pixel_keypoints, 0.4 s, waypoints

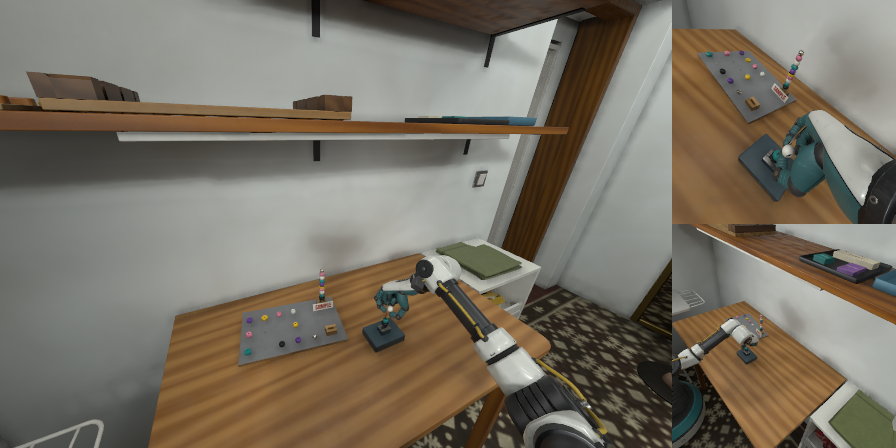R 155 276 711, -21 95 21, -72 -30 63, 4, tips 18 33 106, 18 59 107, 7 43 68, -10 41 61, -21 40 55. Base. Camera 628, 3 -92 -40

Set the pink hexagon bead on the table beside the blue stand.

R560581500555638495544629505t500493500i499509501m500500506r500500504l500500503 B500500500
